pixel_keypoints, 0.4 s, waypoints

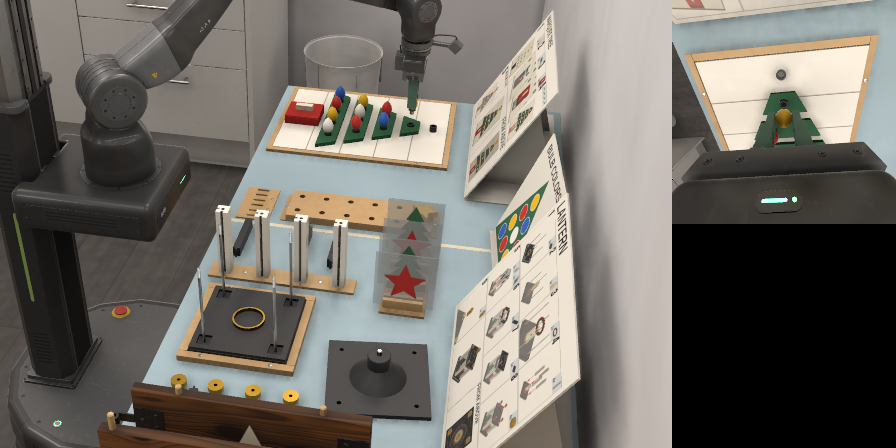R 175 -283 2083, -2 82 58, -17 57 -81, 23. Base. Camera 1041, 2 -82 -57

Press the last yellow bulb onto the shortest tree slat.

R578249503575319499574324508
